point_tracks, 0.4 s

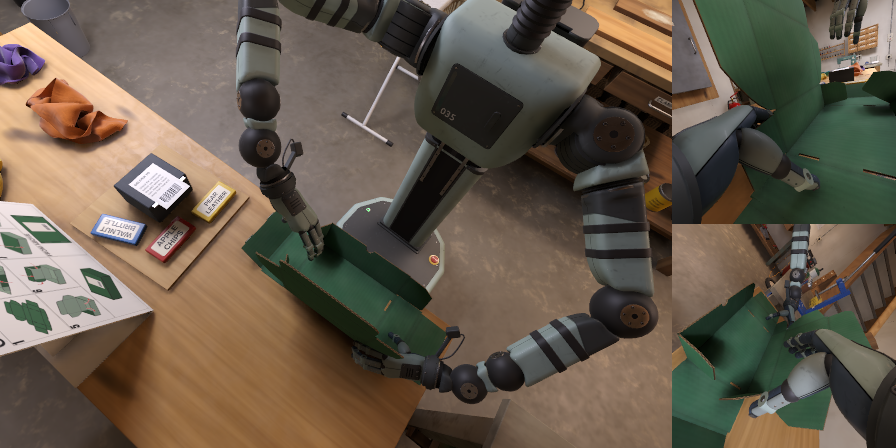R -70 21 695, -12 56 82, 72 62 -32, 81, tips 12 -11 103, 18 89 104, 3 90 105, -11 90 102. L 85 259 752, -52 -25 81, 85 -4 53, 81, tips 15 9 103, 17 -87 104, 3 -89 105, -11 -90 102. Base. Camera 805, 11 -44 -89
0: (302.9, 196.3, 0.597)
1: (284.1, 218.1, 0.712)
2: (317.9, 249.0, 0.679)
3: (0.012, -0.011, 0.103)
4: (0.018, 0.089, 0.104)
5: (0.003, 0.090, 0.105)
6: (-0.011, 0.090, 0.102)
10: (412.2, 373.2, 0.655)
11: (390.9, 335.4, 0.779)
12: (355.1, 345.5, 0.726)
13: (0.015, 0.009, 0.103)
14: (0.017, -0.087, 0.104)
15: (0.003, -0.089, 0.105)
16: (-0.011, -0.090, 0.102)
base: (0.000, 0.000, 0.000)

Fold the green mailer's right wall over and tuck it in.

0: (258.7, 160.3, 0.622)
1: (250.8, 193.4, 0.734)
2: (277.1, 221.3, 0.686)
3: (0.012, -0.010, 0.103)
4: (0.018, 0.089, 0.105)
5: (0.003, 0.089, 0.105)
10: (411.6, 372.2, 0.661)
11: (387.9, 335.7, 0.782)
12: (357.5, 344.2, 0.735)
13: (0.008, 0.005, 0.103)
14: (0.018, -0.078, 0.107)
